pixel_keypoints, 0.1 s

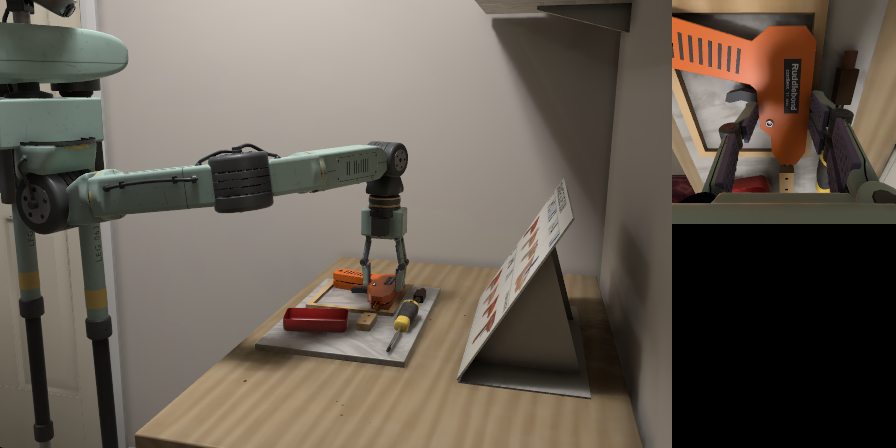R 97 112 1369, 0 98 21, 96 6 -29, 55. Camera 449, 0 -98 -21

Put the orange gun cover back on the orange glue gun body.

R547498500530581499562586501
